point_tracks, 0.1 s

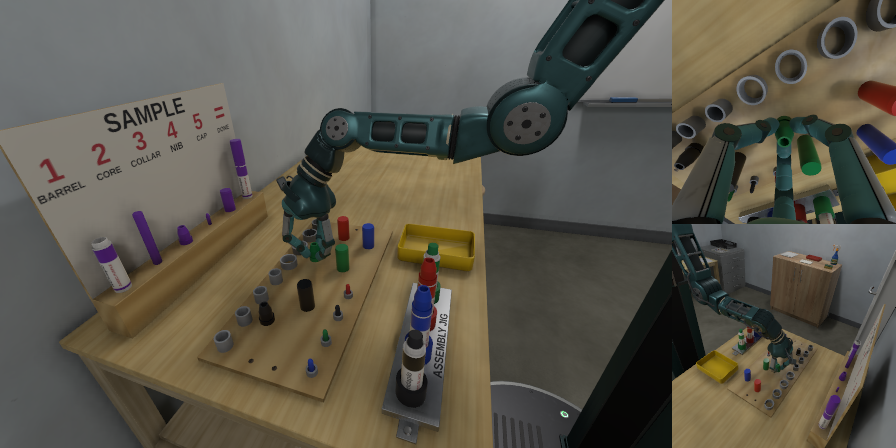R -43 53 647, 6 87 50, 98 -14 12, 15, tips 0 -16 152, 14 8 152, -14 8 151. Base. Camera 406, -6 -86 -50
0: (307.6, 195.3, 0.587)
1: (305.1, 250.5, 0.645)
2: (322.4, 247.9, 0.649)
3: (0.000, -0.016, 0.152)
4: (0.014, 0.008, 0.152)
5: (-0.014, 0.008, 0.151)
base: (0.000, 0.000, 0.000)

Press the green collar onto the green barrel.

0: (313.1, 178.1, 0.562)
1: (313.8, 236.5, 0.621)
2: (324.4, 235.0, 0.623)
3: (0.000, 0.002, 0.143)
4: (-0.007, -0.005, 0.138)
5: (0.007, -0.004, 0.138)
